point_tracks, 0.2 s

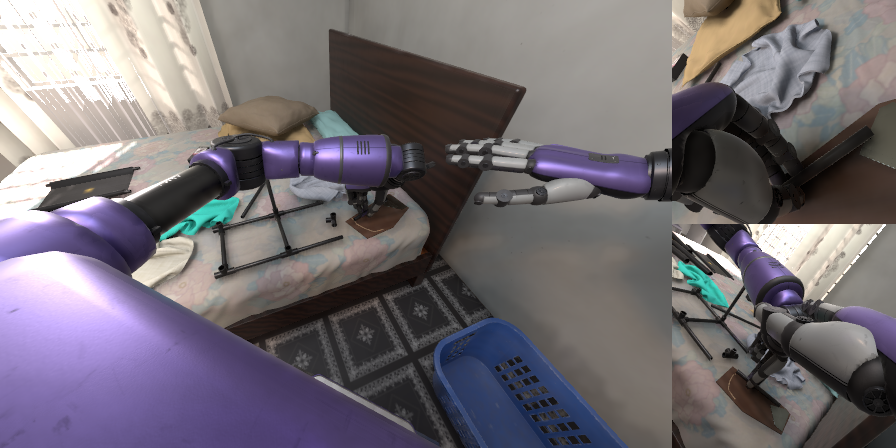R 412 -35 583, -31 45 83, -71 -69 11, 85, tips 120 154 151, 60 256 163, 10 275 171, -40 259 164, -86 217 143. L 129 -59 946, -2 71 71, 65 55 -53, 10, tips 26 -64 218, 42 -100 220, 11 -100 219, -18 -75 98, -39 -73 89. Camera 671, -1 -69 -72
0: (543.2, 181.6, 0.483)
1: (509.2, 223.6, 0.578)
2: (477.3, 195.9, 0.589)
3: (0.120, 0.154, 0.151)
4: (0.060, 0.256, 0.163)
5: (0.010, 0.275, 0.171)
6: (-0.040, 0.259, 0.164)
7: (-0.086, 0.217, 0.143)
10: (369.2, 185.5, 0.861)
11: (368.1, 210.9, 0.938)
12: (363.1, 207.2, 0.953)
13: (0.026, -0.064, 0.218)
14: (0.042, -0.100, 0.220)
15: (0.011, -0.100, 0.219)
16: (-0.018, -0.075, 0.098)
17: (-0.039, -0.073, 0.089)

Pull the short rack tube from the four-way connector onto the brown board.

0: (543.1, 181.6, 0.483)
1: (509.2, 223.7, 0.578)
2: (477.1, 195.9, 0.589)
3: (0.121, 0.154, 0.151)
5: (0.010, 0.275, 0.170)
7: (-0.086, 0.216, 0.144)
10: (369.1, 185.9, 0.862)
11: (368.1, 211.3, 0.939)
12: (362.9, 207.6, 0.955)
13: (0.026, -0.063, 0.218)
14: (0.042, -0.101, 0.220)
15: (0.010, -0.102, 0.219)
16: (-0.018, -0.076, 0.098)
17: (-0.039, -0.073, 0.090)
